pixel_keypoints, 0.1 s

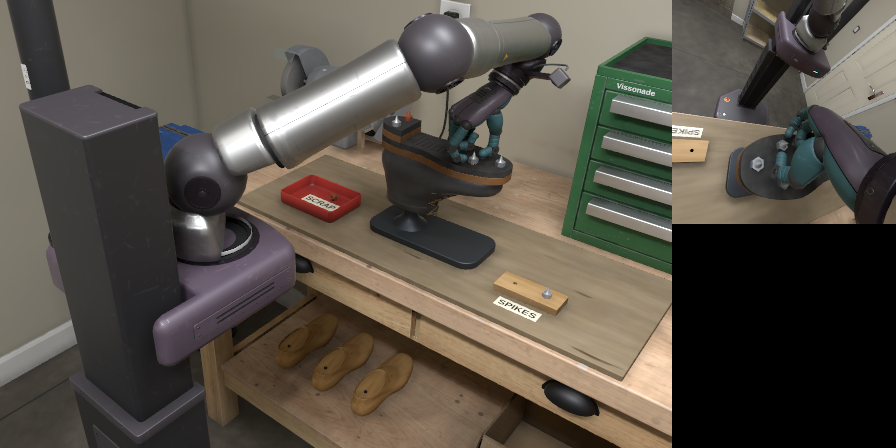R 241 -110 1179, -2 86 51, -91 19 -35, 14, tips 17 27 106, 17 67 108, 7 43 74, -10 40 66, -21 39 59. Base. Camera 727, 1 -86 -51

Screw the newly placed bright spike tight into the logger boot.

R642310500640404499627408501t500502500i500498500m500500500r500500500l501500500
